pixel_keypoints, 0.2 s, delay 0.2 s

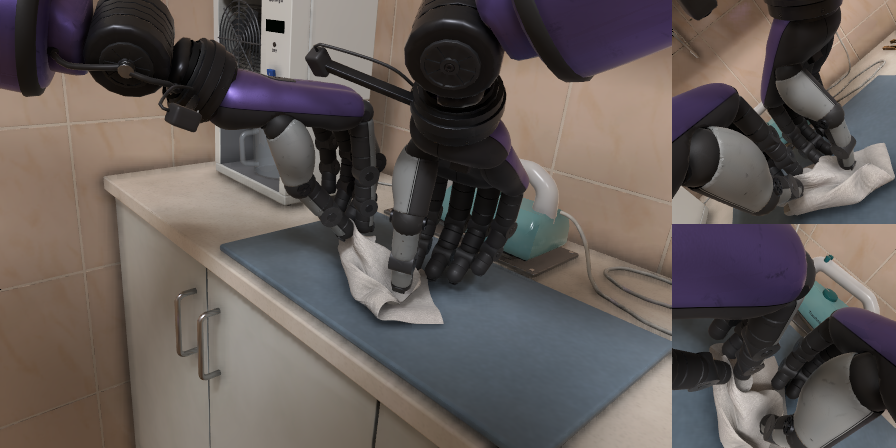R 103 55 736, -19 90 39, 49 -26 83, 41, tips 27 49 218, 37 116 219, 7 116 219, -22 117 213, -49 120 191. L 20 -9 740, 30 80 51, -84 48 -25, 0, tips 27 -68 218, 38 -92 221, 7 -92 220, -22 -89 213, -48 -92 192. Camera 1204, 7 -93 -37

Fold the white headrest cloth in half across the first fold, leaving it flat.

R598438495567573502582555488t499506500i500492500m500493500r500493500l501491500 L486369500t501472490i498518493m501506497
